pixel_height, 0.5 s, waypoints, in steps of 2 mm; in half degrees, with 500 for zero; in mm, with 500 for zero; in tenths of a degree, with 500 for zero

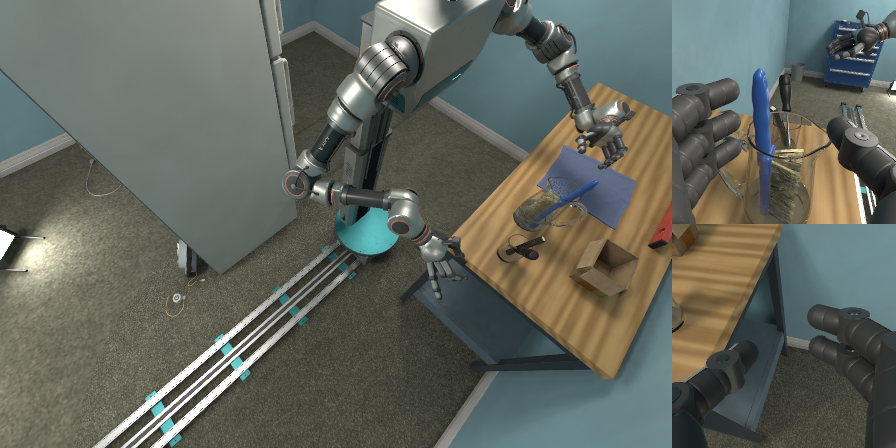R 379 756 270, 77 48 -42, -48 0 -88, 34, tips 0 -27 145, 23 24 146, 0 25 146, -23 102 129. L 867 665 629, -59 5 -81, -81 0 59, 59, tips 0 39 145, 23 -38 147, 0 -38 146, -23 -38 146. Base. Camera 1855, 3 88 48, 100 -3 0

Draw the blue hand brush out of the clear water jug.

R458268549501499499499t500500500i500500500m500500500r500500500 L610166594497534503501t500500500i500500500m500500500r500500500 B500500500
